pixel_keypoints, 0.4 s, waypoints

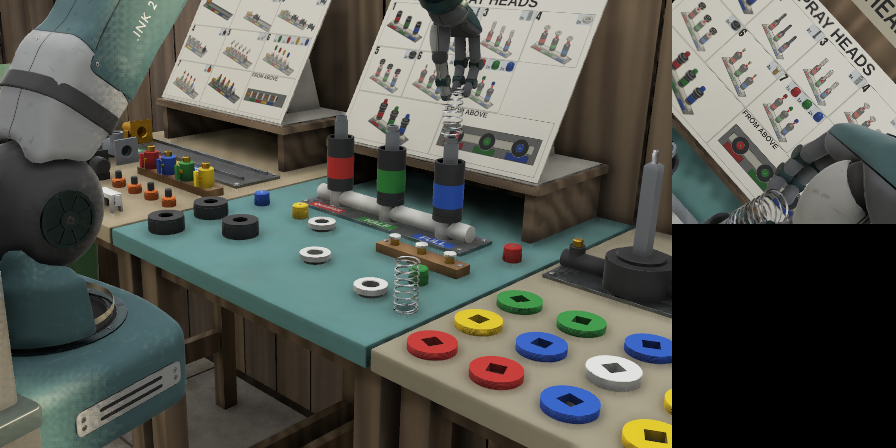R 170 -195 1166, 2 95 32, 64 -26 73, 25, tips 15 25 124, 24 65 125, 7 65 126. Base. Camera 413, 1 -95 -32

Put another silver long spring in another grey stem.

R615209510609338514620332505t501513497i499493498m500494498 B500500500
